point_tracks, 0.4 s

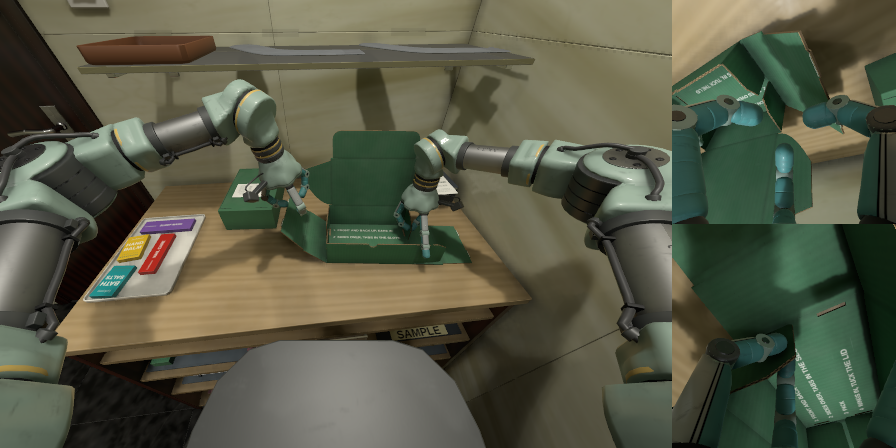R 221 14 669, 0 74 68, -83 37 -41, 72, tips 0 -6 143, 100 59 123, -7 6 139. L -99 -48 571, 21 61 76, -98 15 16, 40, tips 0 26 130, 25 -14 132, -25 -14 133. Base. Head 0 43. Camera 517, 0 -73 -69
0: (420.3, 194.1, 0.588)
1: (420.5, 221.9, 0.688)
2: (398.7, 233.6, 0.651)
3: (0.000, -0.006, 0.143)
4: (0.100, 0.059, 0.123)
5: (-0.007, 0.006, 0.139)
10: (276.0, 165.3, 0.479)
11: (284.5, 205.6, 0.575)
12: (307.1, 201.8, 0.566)
13: (0.000, 0.026, 0.130)
14: (0.025, -0.014, 0.132)
15: (-0.025, -0.014, 0.133)
base: (0.000, 0.000, 0.000)
head: (0.001, 0.751)

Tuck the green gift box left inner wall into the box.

0: (420.2, 194.5, 0.589)
1: (418.6, 223.0, 0.686)
2: (400.3, 232.9, 0.655)
3: (0.000, 0.001, 0.138)
4: (0.101, 0.059, 0.123)
5: (0.001, 0.000, 0.133)
10: (251.2, 168.2, 0.481)
11: (266.1, 205.6, 0.582)
12: (288.2, 201.8, 0.569)
13: (0.000, 0.029, 0.133)
14: (0.026, -0.015, 0.132)
